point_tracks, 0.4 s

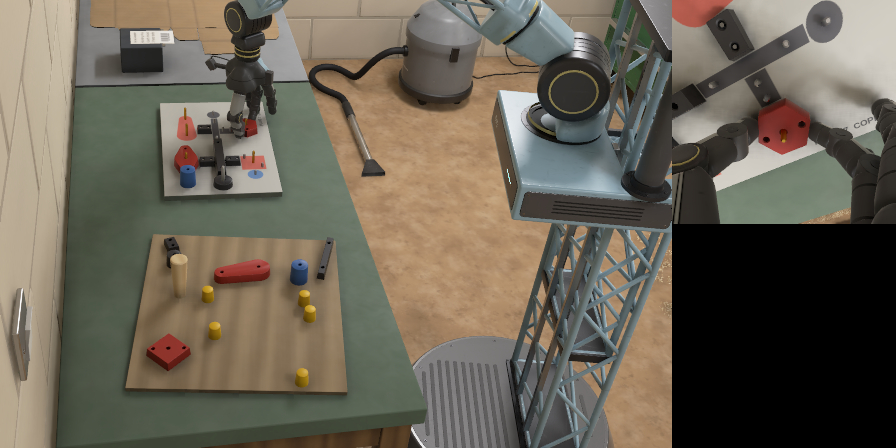R -219 -249 2153, -8 79 61, 33 -55 76, 48, tips 0 -37 176, 30 97 176, 0 34 178, -30 94 177. Base. Camera 2031, 9 -79 -61
0: (245.9, 77.1, 2.080)
1: (239.2, 127.5, 2.127)
2: (250.7, 114.5, 2.179)
3: (0.000, -0.037, 0.176)
4: (0.030, 0.097, 0.176)
5: (0.000, 0.034, 0.178)
6: (-0.030, 0.094, 0.177)
base: (0.000, 0.000, 0.000)

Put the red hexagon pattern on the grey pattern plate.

0: (245.9, 77.0, 2.080)
1: (238.9, 127.7, 2.126)
2: (250.9, 114.2, 2.180)
3: (0.000, -0.039, 0.176)
4: (0.030, 0.096, 0.176)
5: (0.000, 0.036, 0.178)
6: (-0.030, 0.095, 0.176)
